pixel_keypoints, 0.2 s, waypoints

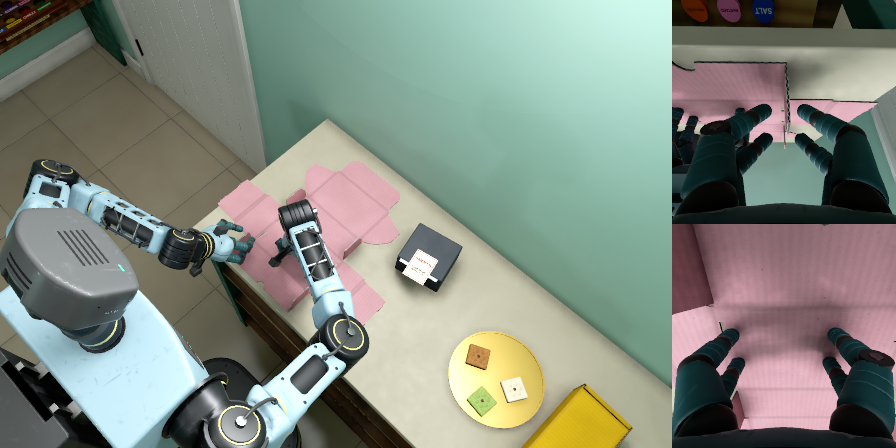R -83 88 1369, 0 46 89, -72 -61 32, 92, tips 18 -55 131, 19 54 131, -19 54 131, -19 -54 131. L -233 40 1346, 44 -5 90, -72 -62 32, 26, tips 19 21 131, 19 -21 131, -19 -21 131, -19 21 131. Base. Camera 1270, 1 -46 -89

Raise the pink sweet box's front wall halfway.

R463524508481575508451535506t501502501i500502500m500502500r500500500 L373528501400515500410530502t500495500i500505500m500505500r500496500 B500500500
